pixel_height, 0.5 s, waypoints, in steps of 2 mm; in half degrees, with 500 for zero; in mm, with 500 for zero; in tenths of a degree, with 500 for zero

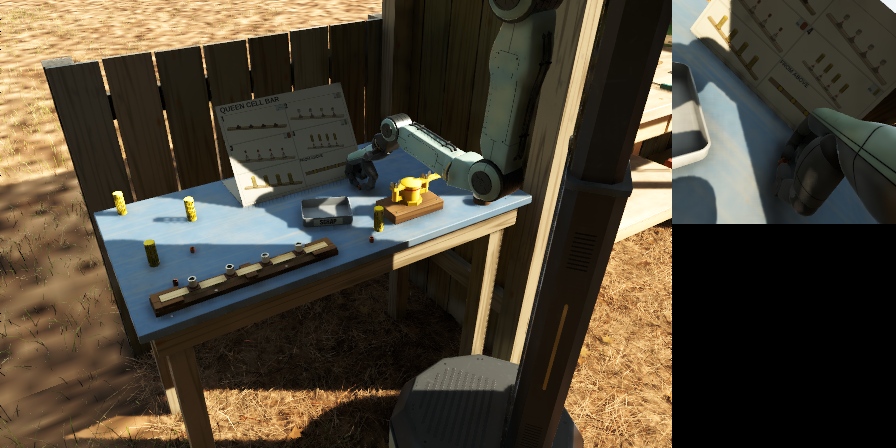R 60 799 1474, 0 100 0, -65 0 76, 0, tips 22 41 128, 25 68 130, 8 52 86, -14 48 76. Base. Camera 1641, -1 53 85, 100 2 0

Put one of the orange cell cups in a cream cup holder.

R356184431501497499501t501503499i501496498m500500493r500501495 B500500500
